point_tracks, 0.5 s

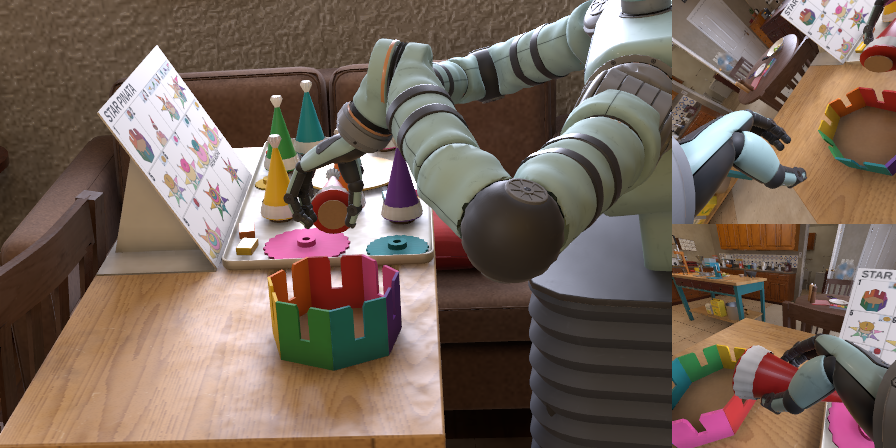R -3 -36 1597, 3 94 -34, -100 4 2, 41, tips 13 13 104, 18 69 105, 3 65 105. L -7 -8 1323, 7 92 38, 95 6 -31, 36, tips 13 -15 105, 18 -64 105, 3 -64 105. Base. Camera 716, -7 -92 -38
0: (330.3, 121.4, 1.637)
1: (354.2, 197.2, 1.596)
2: (311.2, 198.9, 1.597)
3: (0.013, 0.013, 0.104)
4: (0.018, 0.069, 0.105)
5: (0.003, 0.065, 0.105)
10: (321.8, 118.8, 1.277)
11: (351.7, 217.5, 1.314)
12: (306.4, 214.7, 1.331)
13: (0.013, -0.015, 0.105)
14: (0.018, -0.064, 0.105)
15: (0.003, -0.064, 0.105)
base: (0.000, 0.000, 0.000)

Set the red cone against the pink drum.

0: (331.5, 135.8, 1.636)
1: (350.4, 211.0, 1.591)
2: (317.6, 212.8, 1.594)
3: (0.014, 0.028, 0.102)
4: (0.018, 0.058, 0.104)
5: (0.003, 0.060, 0.104)
10: (321.8, 118.5, 1.276)
11: (351.6, 217.3, 1.313)
12: (306.3, 214.5, 1.331)
13: (0.013, -0.014, 0.105)
15: (0.004, -0.063, 0.105)
